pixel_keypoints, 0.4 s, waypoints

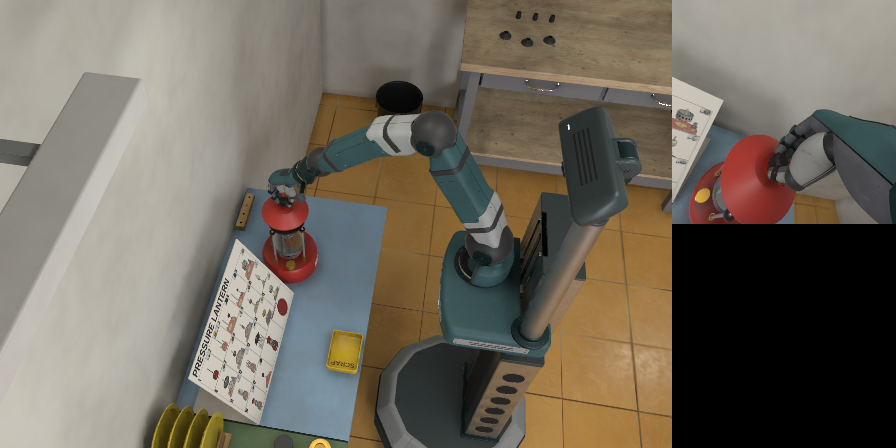R -149 -65 1817, -3 63 78, -85 -42 30, 20, tips 14 28 124, 21 62 125, 4 65 125. Base. Camera 1763, 0 -58 -81

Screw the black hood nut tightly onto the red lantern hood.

R447416502450465501444460499t510532487i499483493m500488496 B500500500
